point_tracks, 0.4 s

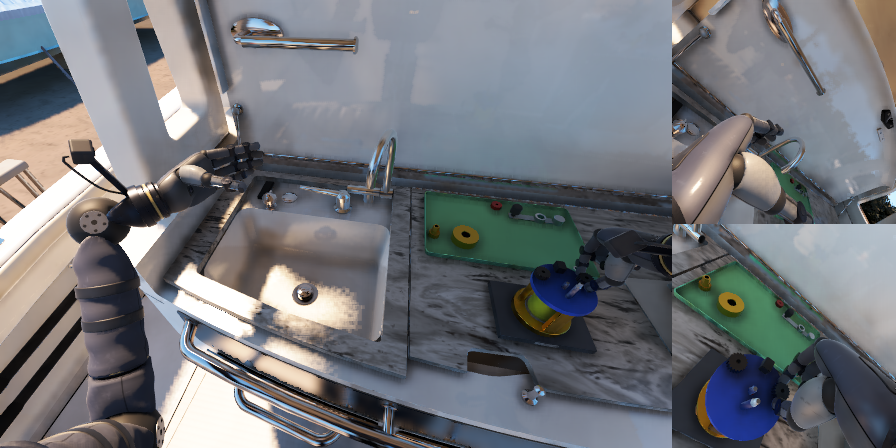R 420 90 505, 0 70 71, 17 -70 69, 6, tips 12 32 123, 16 62 124, 6 45 62, -10 42 56, -22 42 51. L -145 -94 491, 100 -6 -4, 1 66 -75, 96, tips 15 12 123, 21 -106 124, 4 -106 125, -13 -107 122, -28 -104 102. Base. Camera 542, 0 -70 -72
0: (636.2, 227.6, 0.420)
1: (588.4, 283.5, 0.496)
2: (582.1, 270.5, 0.514)
3: (0.012, 0.032, 0.123)
4: (0.016, 0.062, 0.124)
5: (0.006, 0.045, 0.062)
6: (-0.010, 0.042, 0.056)
7: (-0.022, 0.042, 0.051)
10: (174.3, 170.4, 0.495)
11: (238.0, 185.7, 0.447)
12: (253.0, 148.4, 0.534)
13: (0.015, 0.012, 0.123)
14: (0.021, -0.106, 0.124)
15: (0.004, -0.106, 0.125)
16: (-0.013, -0.107, 0.122)
17: (-0.028, -0.104, 0.102)
base: (0.000, 0.000, 0.000)

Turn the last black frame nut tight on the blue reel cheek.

0: (636.1, 227.5, 0.421)
1: (586.7, 281.4, 0.500)
2: (583.5, 271.8, 0.513)
3: (0.023, 0.065, 0.108)
4: (0.021, 0.034, 0.111)
6: (-0.011, 0.043, 0.056)
10: (174.5, 170.4, 0.496)
11: (238.2, 185.6, 0.448)
12: (253.1, 148.4, 0.535)
